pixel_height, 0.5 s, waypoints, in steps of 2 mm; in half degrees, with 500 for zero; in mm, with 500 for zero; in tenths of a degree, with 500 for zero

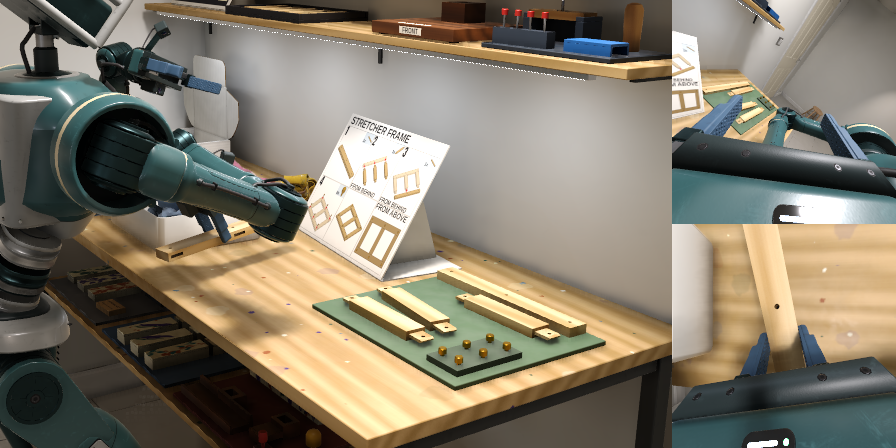R -234 555 1855, 29 89 35, 73 3 -68, 40. L -259 244 1810, 83 11 -54, -48 -36 -80, 110. Base. Camera 1445, 0 28 96, 100 -1 0

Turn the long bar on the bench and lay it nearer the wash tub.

R214247424492526503482 L195079601 B500500500
